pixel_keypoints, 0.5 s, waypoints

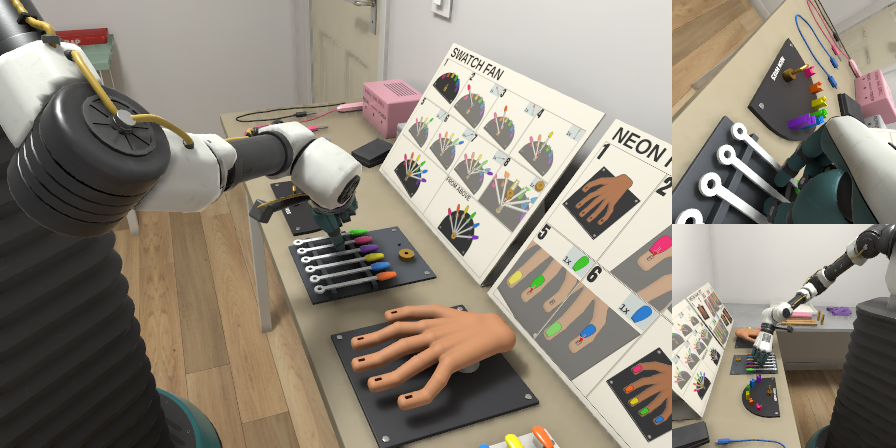R 2 26 877, 28 73 62, -27 -56 78, 4, tips 15 33 124, 16 60 125, 6 44 74, -10 40 66, -21 39 59. Base. Camera 1299, 0 -84 -54

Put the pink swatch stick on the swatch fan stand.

R478444502502534500497518504t500500500i500501500m500500500r500500500l499500500 B500500500
